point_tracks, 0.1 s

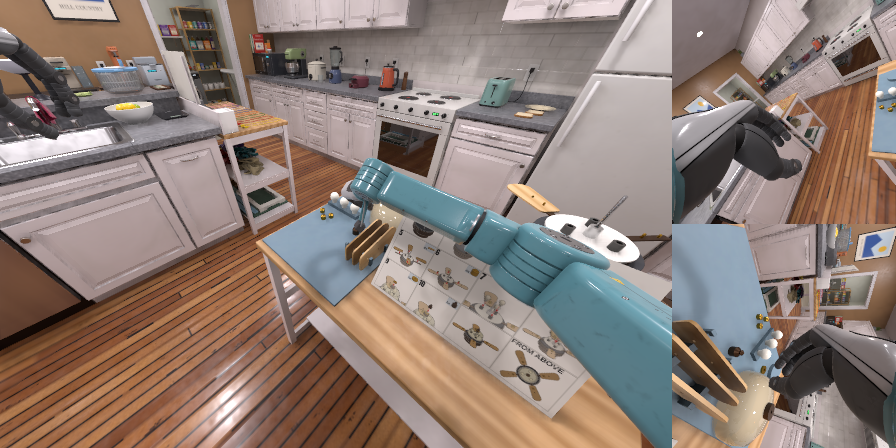R 85 -55 650, 49 31 82, -68 -45 58, 14, tips 16 33 124, 21 61 125, 4 61 125. L -387 -148 310, -1 52 86, 5 86 -51, 33, tips 15 -23 124, 21 -71 125, 4 -71 125. Base. Head 0 39. Camera 544, 0 -78 -63
0: (345.9, 185.6, 0.552)
1: (368.8, 206.5, 0.640)
2: (360.0, 201.9, 0.659)
3: (0.016, 0.033, 0.124)
4: (0.021, 0.061, 0.125)
5: (0.004, 0.061, 0.125)
10: (-81.5, -3.3, 0.207)
11: (43.7, 128.6, 0.297)
12: (66.4, 105.2, 0.324)
13: (0.015, -0.023, 0.124)
14: (0.021, -0.071, 0.125)
15: (0.004, -0.071, 0.125)
base: (0.000, 0.000, 0.000)
head: (0.001, 0.681)

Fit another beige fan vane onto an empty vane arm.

0: (347.4, 189.7, 0.558)
1: (369.9, 209.9, 0.646)
2: (361.1, 205.2, 0.666)
10: (-81.7, -3.5, 0.207)
11: (43.8, 128.4, 0.297)
12: (66.3, 105.2, 0.324)
13: (0.015, -0.022, 0.125)
head: (-0.001, 0.682)
